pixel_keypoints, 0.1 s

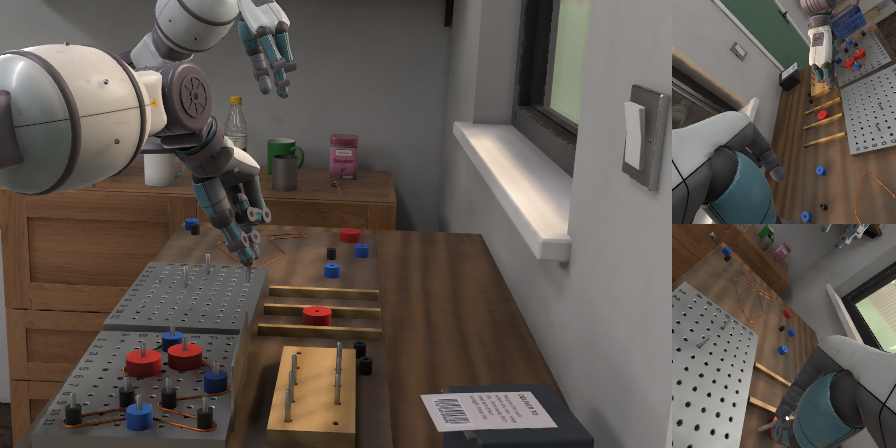R -116 33 1194, 28 93 22, 32 -31 89, 0, tips 21 48 153, 25 70 154, 9 55 79. L -107 -238 1540, 16 94 31, -45 -21 87, 33, tips 21 -21 153, 22 -95 155, 8 -54 93. Camera 463, 4 -97 -25

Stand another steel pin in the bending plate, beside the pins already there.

R374402539398529539404523539t500505498i501495499m500500500 L424186500432290498443292501t500500500i500500500m500501500
